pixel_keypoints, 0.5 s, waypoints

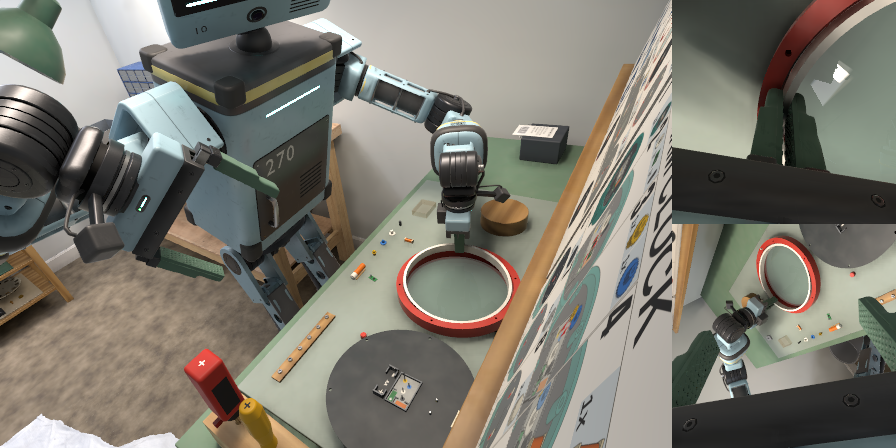R -110 8 447, 74 36 57, -57 79 23, 110. L 283 49 902, 21 75 63, -28 66 -70, 4. Base. Camera 651, -18 -80 -57

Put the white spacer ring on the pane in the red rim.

R469535624543540700484659592 L621469499621534502622526497
